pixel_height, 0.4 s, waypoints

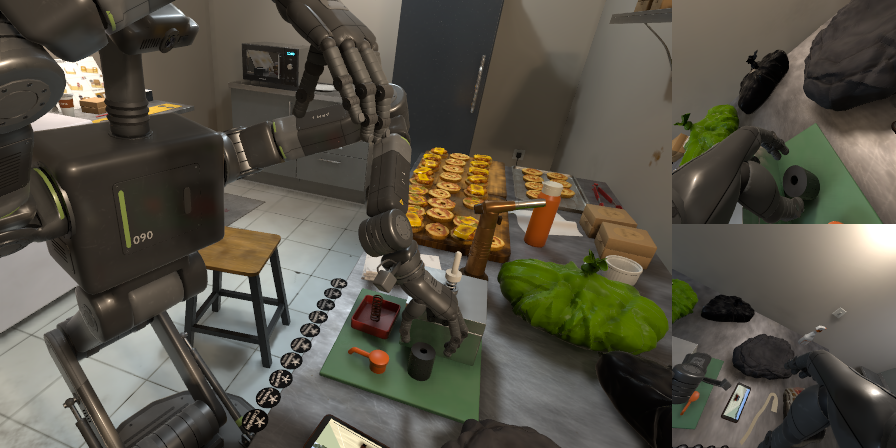R 9 105 467, 0 100 0, 79 0 -62, 96, tips 15 -12 123, 21 106 124, 4 106 125, -13 107 122, -28 104 102. L 201 515 548, 0 100 0, -96 0 28, 60, tips 15 -9 125, 24 -84 126, 6 -85 125, -10 -41 66, -21 -39 60. Base. Camera 606, 3 46 89, 100 -7 0

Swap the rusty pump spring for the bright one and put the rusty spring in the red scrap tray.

R337117501500500500500 L425341087500505500500t500500500i500500500m500501500r500500500l500500500 B500500500
